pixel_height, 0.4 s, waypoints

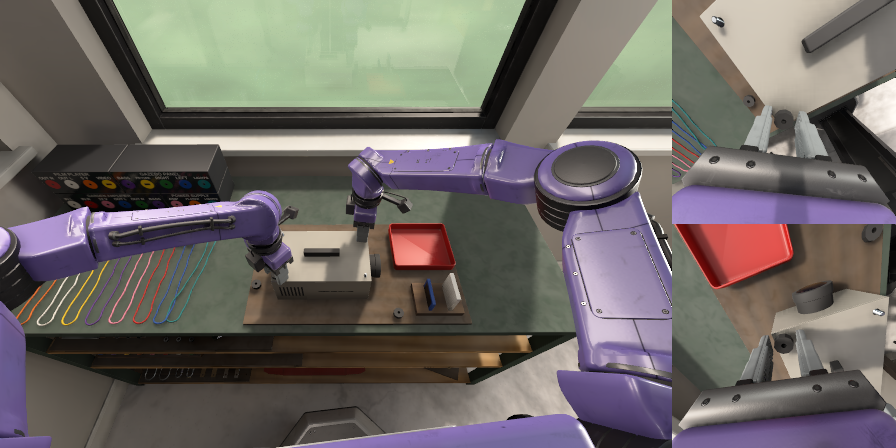R 70 596 449, 0 100 0, -14 0 -99, 34. L -141 596 327, 0 100 0, 75 0 -66, 34. Base. Head -6 52. Camera 727, 0 78 62, 100 0 0

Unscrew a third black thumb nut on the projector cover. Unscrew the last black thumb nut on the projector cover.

R362230131500548500500 L275272130500548500500
